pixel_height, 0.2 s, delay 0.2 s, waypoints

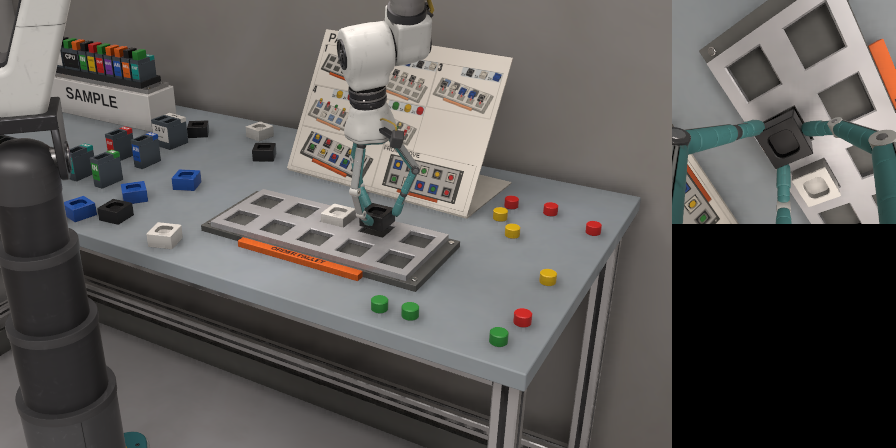R 59 620 1273, 8 99 9, -100 8 3, 46, tips 0 -30 199, 23 14 198, -28 16 199. Base. Camera 675, -1 45 89, 100 2 0

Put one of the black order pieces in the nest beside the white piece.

R376210056500500500485t499513497i491494498m516487495 B500500500
